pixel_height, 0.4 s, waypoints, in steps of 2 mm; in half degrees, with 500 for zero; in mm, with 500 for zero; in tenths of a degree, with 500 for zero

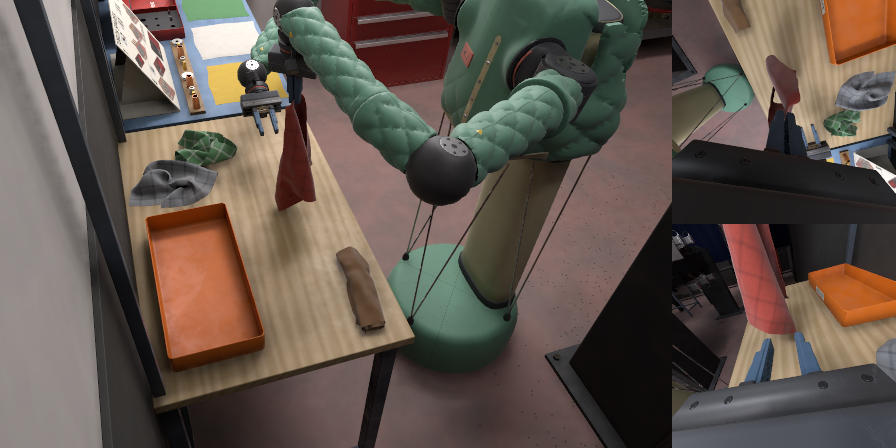R -137 1013 1341, 30 27 -91, -95 0 -31, 30. L -56 789 1172, 1 100 0, -97 1 25, 3. Base. Camera 2011, 4 72 70, 100 -5 0

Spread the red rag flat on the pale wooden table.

R266132498496500499500 L294097611499519501503 B500500500
